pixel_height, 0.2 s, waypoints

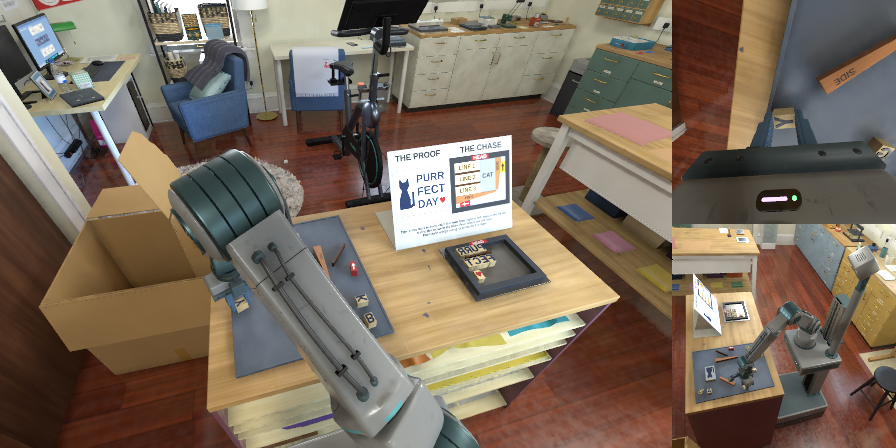R -246 690 472, 0 100 -1, 80 0 60, 29. Base. Camera 720, 0 67 75, 100 0 0

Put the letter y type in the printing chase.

R237297048500500500490 B500500500
